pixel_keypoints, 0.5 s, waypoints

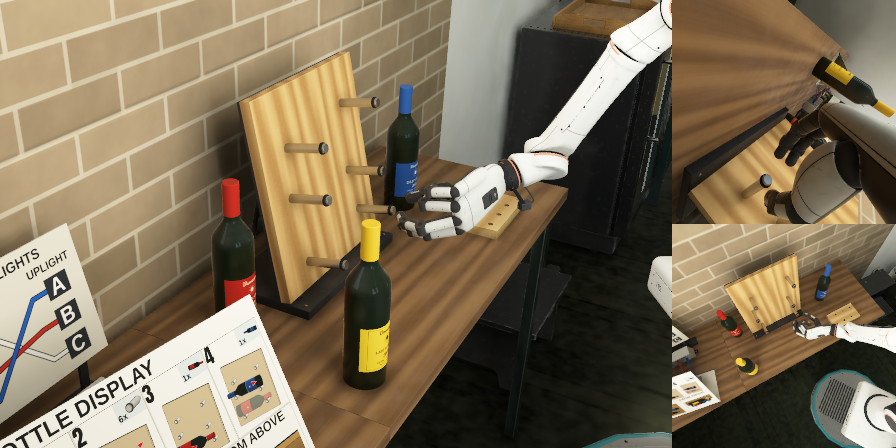R 152 -30 1716, -91 -1 41, -31 67 -67, 48, tips 21 32 176, 34 101 178, 9 101 178, -14 57 93, -30 56 84. Base. Camera 897, 2 -88 -47

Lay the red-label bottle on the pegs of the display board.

R624446447575441462559454451t500500500i500500500m500500500r500500501l500500500 B500500500
